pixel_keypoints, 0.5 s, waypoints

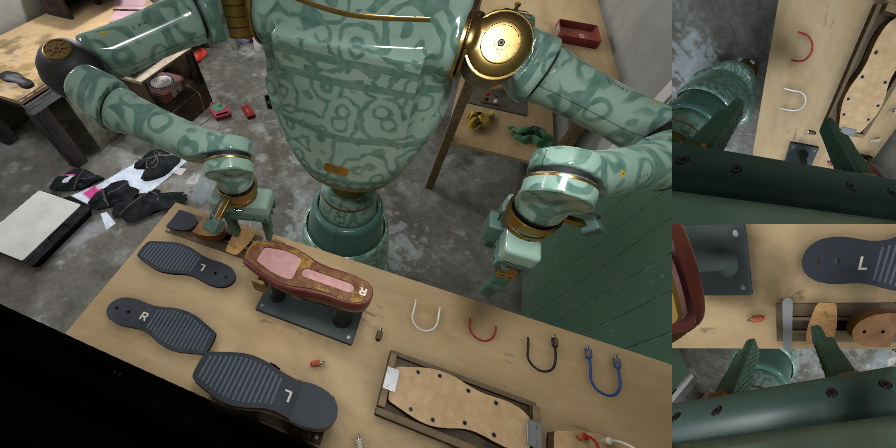R -178 18 709, -1 59 80, -99 -11 6, 60. L 264 70 567, -3 58 81, -34 76 -56, 88. Base. Camera 1498, 3 -58 -81

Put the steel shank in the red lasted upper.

R408477556433533544404519555 L686498500 B500500500
